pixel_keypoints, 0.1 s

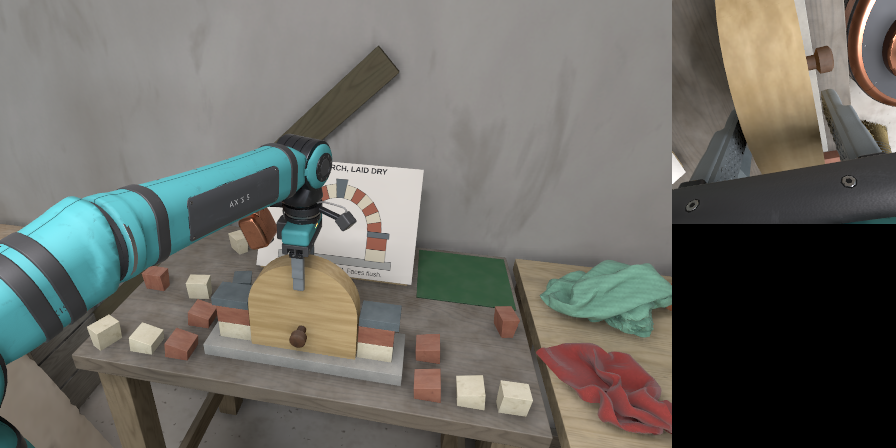R -61 94 854, -2 88 47, -19 46 -87, 60. Base. Camera 696, 2 -88 -48

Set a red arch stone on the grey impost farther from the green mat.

R459438466466513470456545467
